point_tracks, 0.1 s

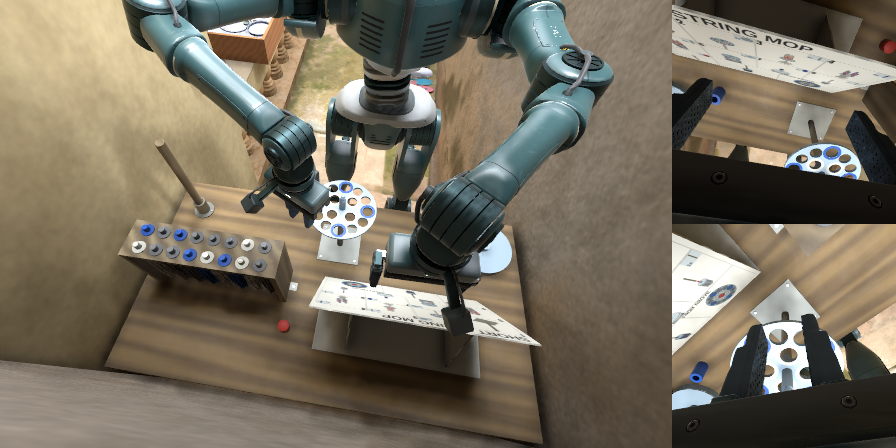R -70 -15 626, -2 48 88, -80 -53 27, 29. L 121 94 485, -1 49 87, -99 -13 6, 110. Base. Camera 841, 2 -49 -87
0: (294.7, 180.0, 0.521)
1: (310.0, 221.9, 0.619)
2: (291.3, 209.1, 0.633)
10: (433.9, 252.2, 0.380)
11: (370.5, 277.6, 0.489)
12: (453.8, 288.9, 0.481)
base: (0.000, 0.000, 0.000)

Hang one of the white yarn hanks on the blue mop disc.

0: (264.3, 188.1, 0.527)
1: (285.2, 227.2, 0.627)
2: (265.8, 215.9, 0.639)
10: (434.0, 252.2, 0.380)
11: (370.6, 277.6, 0.489)
12: (453.9, 288.9, 0.481)
